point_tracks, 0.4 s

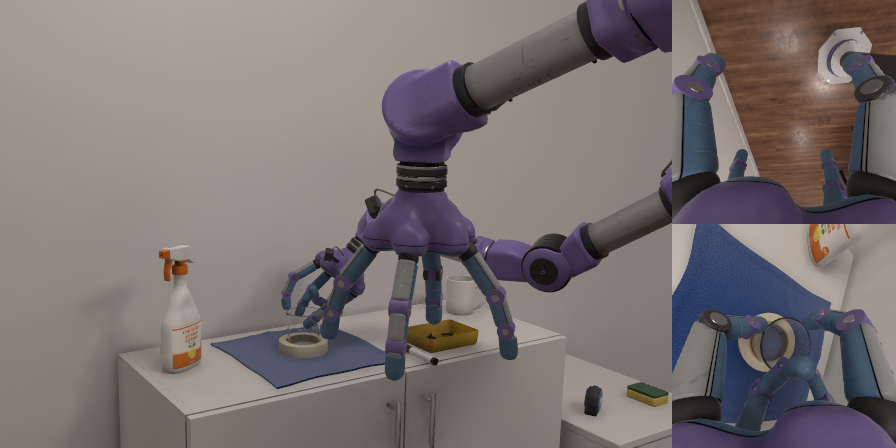R -70 209 1888, -64 77 -1, -25 -19 95, 71, tips 0 -45 178, 50 0 179, -2 46 180, 26 0 113. L 98 136 1003, -1 99 17, 30 -16 94, 195, tips 0 110 179, 110 0 179, 0 -110 179, -110 0 179. Camera 618, 1 -99 -17
0: (337.5, 273.8, 1.889)
1: (308.5, 320.4, 1.844)
2: (300.0, 308.7, 1.931)
3: (0.000, -0.045, 0.178)
4: (0.050, 0.000, 0.179)
5: (-0.002, 0.046, 0.180)
6: (0.026, 0.000, 0.113)
10: (418.6, 238.0, 0.982)
11: (432.6, 312.0, 1.104)
12: (394.4, 363.4, 0.901)
13: (0.000, 0.110, 0.179)
14: (0.110, 0.000, 0.179)
15: (0.000, -0.110, 0.179)
16: (-0.110, 0.000, 0.179)

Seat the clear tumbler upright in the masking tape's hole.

0: (337.6, 273.8, 1.889)
1: (308.9, 320.9, 1.841)
2: (299.8, 308.2, 1.935)
3: (0.000, -0.058, 0.178)
4: (0.059, 0.000, 0.179)
5: (-0.002, 0.055, 0.180)
6: (0.026, 0.000, 0.114)
10: (418.7, 238.1, 0.982)
11: (432.7, 312.1, 1.104)
12: (394.5, 363.4, 0.901)
